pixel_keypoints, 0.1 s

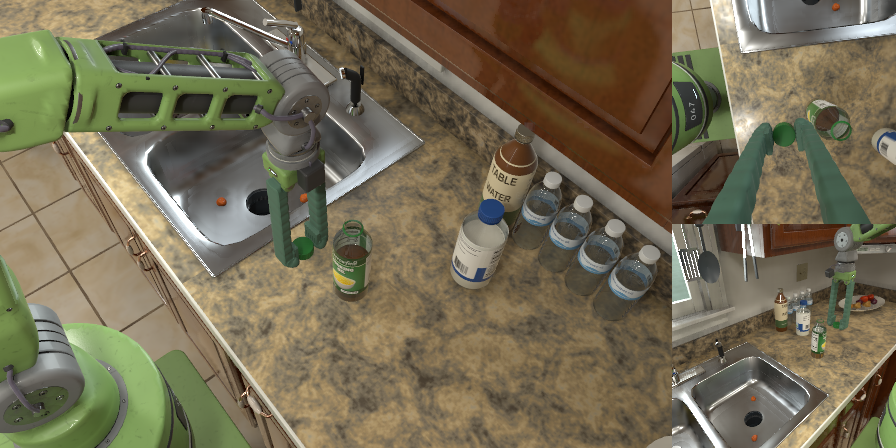R -54 31 982, 1 58 82, 77 -53 37, 33. Camera 1050, 0 -58 -82

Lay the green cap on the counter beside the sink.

R459491542457556547469552530
